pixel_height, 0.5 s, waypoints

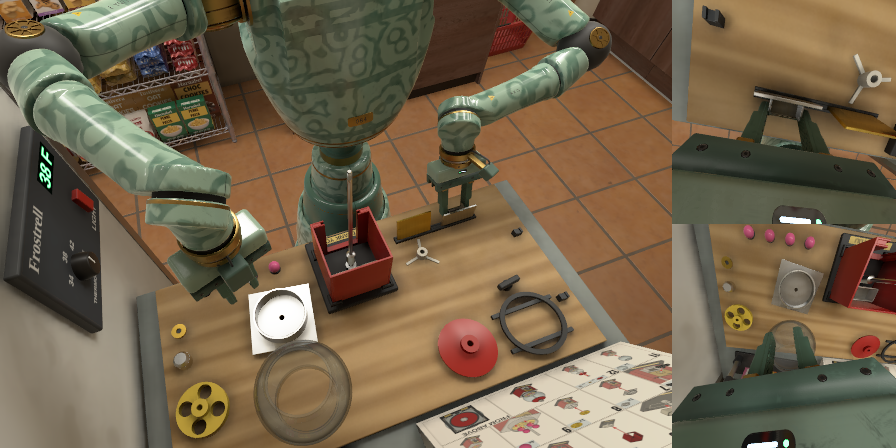R -156 531 244, 1 100 0, 77 -1 64, 26. L 233 751 531, 10 95 -29, -94 0 -33, 41. Base. Camera 792, -3 84 55, 100 4 0

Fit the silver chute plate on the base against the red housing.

R239286261 L452188110500500500490 B500500500
